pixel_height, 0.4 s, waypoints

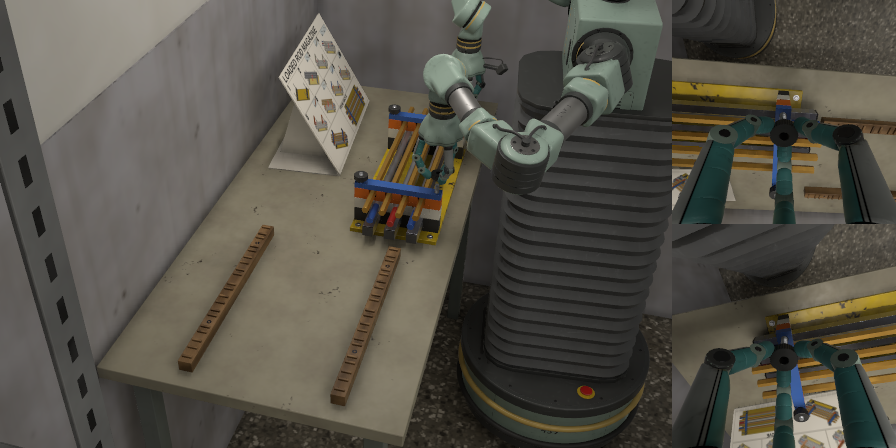R 318 964 1857, 0 100 0, -85 0 -53, 27, tips 0 -21 146, 19 11 146, -18 10 146. L 222 965 1529, 0 100 0, 31 0 -95, 26, tips 0 21 146, 19 -10 146, -18 -9 147. Base. Camera 1119, 0 58 81, 100 0 0

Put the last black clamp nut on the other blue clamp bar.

R461107143500500500485t500509496i488493494m511492495 L436176143500500501485t500489496i488507494m513508493 B500500500
